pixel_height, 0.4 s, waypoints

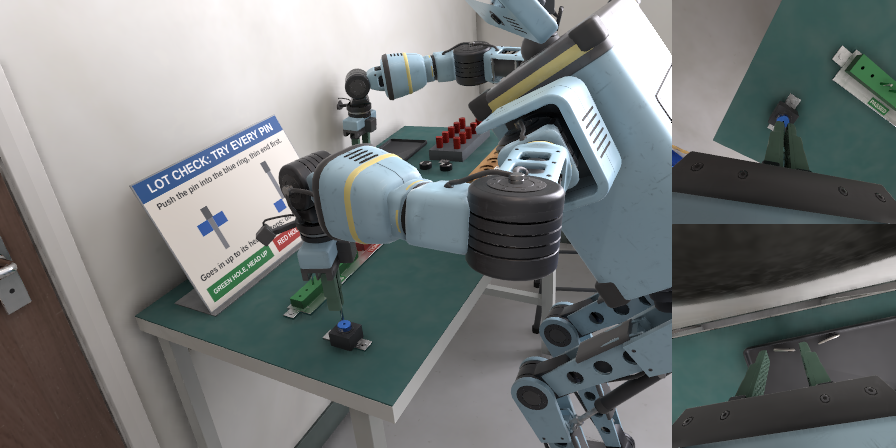R -9 541 1541, -7 100 5, 54 0 84, 42. L -80 493 738, 1 100 0, 24 0 97, 4. Base. Camera 575, -7 44 90, 99 16 0

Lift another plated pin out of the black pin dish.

R363157023499500499500 L336306070501500500496 B499500500
